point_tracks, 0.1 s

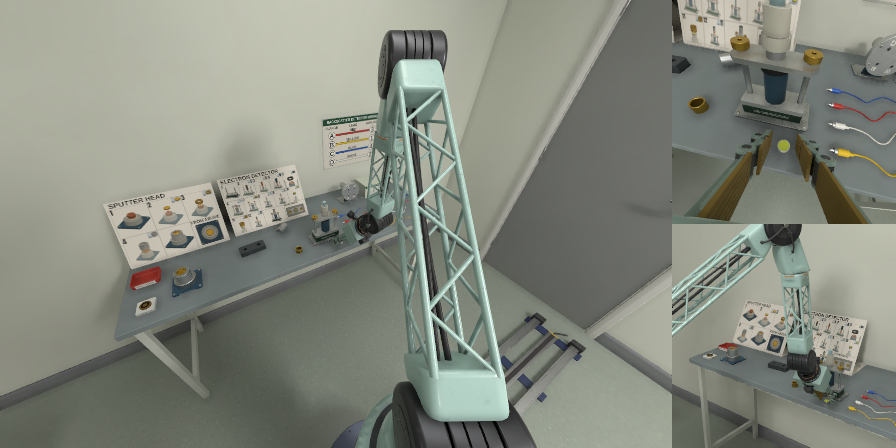R 26 76 1125, -38 27 89, 82 -34 46, 47. Base. Camera 776, 0 -80 -61
0: (350.6, 232.5, 1.019)
1: (334.6, 240.6, 1.110)
2: (345.5, 235.6, 1.141)
base: (0.000, 0.000, 0.000)

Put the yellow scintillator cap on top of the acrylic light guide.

0: (350.1, 232.8, 1.022)
1: (334.3, 240.7, 1.114)
2: (345.1, 235.8, 1.144)
